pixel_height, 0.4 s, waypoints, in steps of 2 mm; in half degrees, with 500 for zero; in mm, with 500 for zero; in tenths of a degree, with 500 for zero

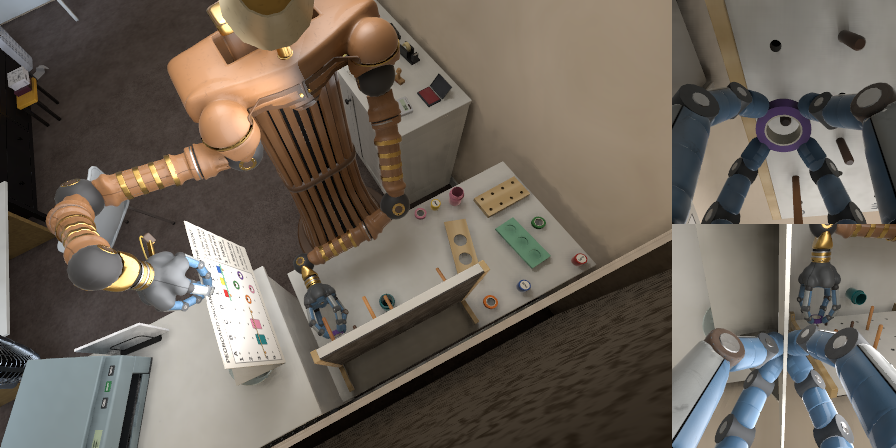R -473 790 209, 19 98 10, 93 -15 -33, 3, tips 0 -11 178, 12 0 178, 1 12 178, -11 0 178. L -209 1223 150, 44 -3 -90, 72 61 33, 44, tips 0 31 179, 32 0 179, 0 -33 179, -32 0 178. Base. Camera 2141, -15 90 41, 99 17 0

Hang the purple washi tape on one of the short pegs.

R203286676500499500497t499516490i483489489m491481488r520504488 L335332461500501500485t500492496i487500495m500513495r510500495 B500500500
